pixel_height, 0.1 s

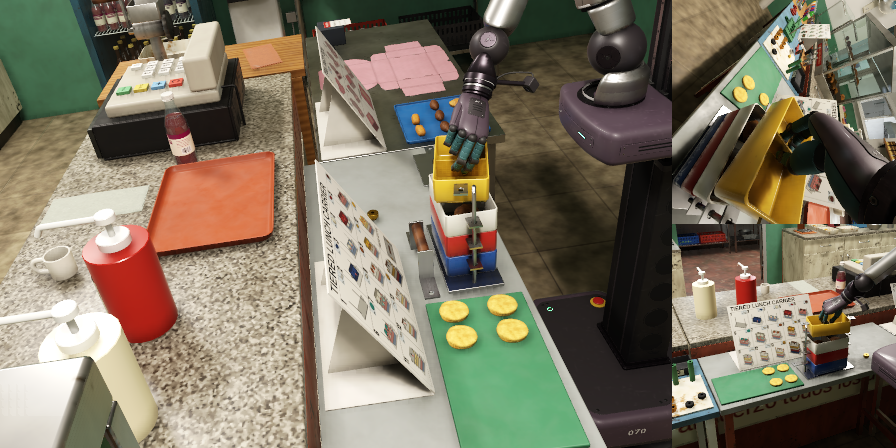R 168 642 1098, -39 92 3, -9 0 -100, 0, tips 15 45 123, 25 57 125, 3 57 124, -10 40 58, -22 40 53. Base. Camera 872, -7 56 82, 99 13 0

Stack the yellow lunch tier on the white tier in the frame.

R460156248500499500500t504530483i496485493m502486493r500501499l500500499 B500500500
